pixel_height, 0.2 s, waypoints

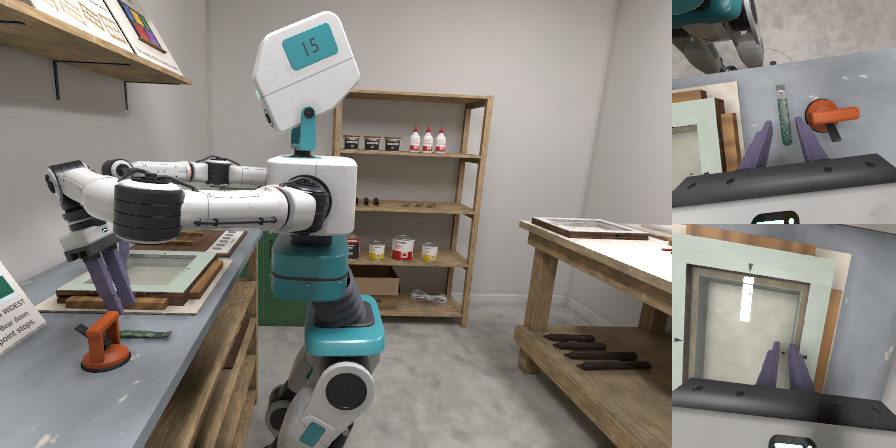R -578 364 1036, 1 99 -14, -100 0 -5, 16. L -413 342 745, 29 96 1, 6 0 -100, 42. Base. Camera 412, 1 21 98, 100 -4 0

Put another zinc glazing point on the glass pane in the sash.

R117262057 B500500500
